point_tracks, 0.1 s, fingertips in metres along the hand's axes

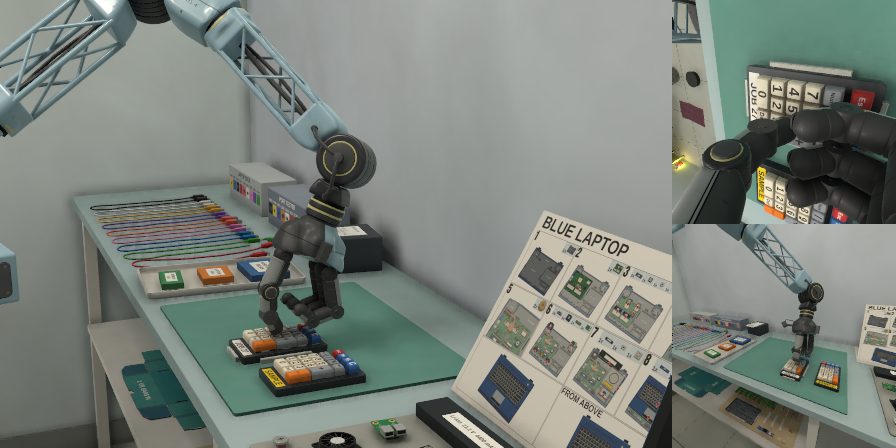R -93 155 1502, -40 92 6, 84 34 43, 0, tips 0 0 176, 30 14 132, 0 14 132, -30 14 133. Camera 561, -1 -97 -24
0: (306.4, 251.6, 1.494)
1: (271.1, 318.6, 1.497)
2: (282.0, 322.3, 1.506)
3 thumb: (0.000, 0.000, 0.176)
4 index: (0.030, 0.014, 0.132)
5 middle: (0.000, 0.014, 0.132)
6 ring: (-0.030, 0.014, 0.133)

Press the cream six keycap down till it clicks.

0: (303.2, 248.7, 1.508)
1: (268.4, 315.1, 1.511)
2: (279.2, 318.7, 1.520)
3 thumb: (0.000, 0.002, 0.176)
4 index: (0.030, 0.014, 0.133)
